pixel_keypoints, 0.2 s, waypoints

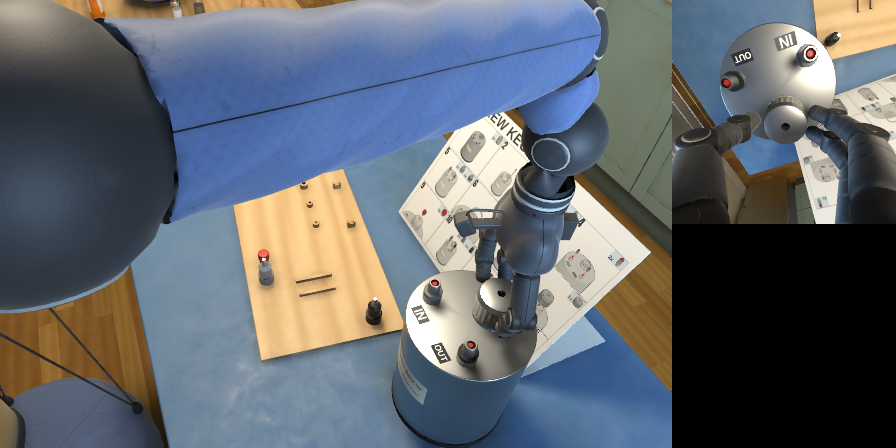R 215 95 714, -1 68 73, 4 -73 68, 62, tips 0 -43 177, 15 42 179, -15 42 178. Base. Camera 845, 0 -68 -73

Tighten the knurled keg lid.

R686517499683647500644571498t500501500i500500500m500500500 B500500500
